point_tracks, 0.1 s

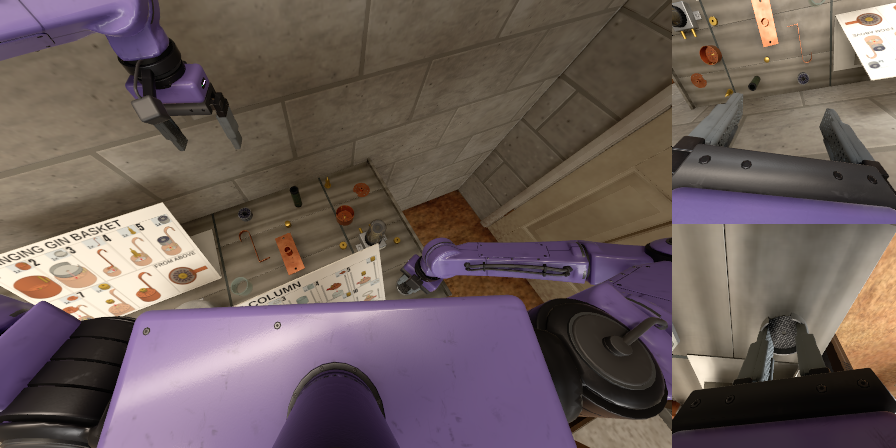R 222 189 700, -14 53 84, 70 65 -29, 29. L -240 -157 421, 0 41 91, -100 4 -2, 94. Base. Head -2 66. Camera 757, 0 -41 -91
0: (424.3, 270.0, 0.599)
1: (399.9, 277.7, 0.707)
2: (412.4, 289.2, 0.693)
10: (162.8, 74.3, 0.312)
11: (176.8, 140.2, 0.420)
12: (238.0, 138.3, 0.422)
base: (0.000, 0.000, 0.000)
head: (-0.041, 1.144)

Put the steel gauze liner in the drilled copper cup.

0: (426.7, 267.8, 0.586)
1: (401.1, 275.7, 0.694)
2: (414.7, 288.1, 0.679)
10: (162.7, 74.3, 0.312)
11: (176.7, 140.2, 0.420)
12: (237.9, 138.3, 0.422)
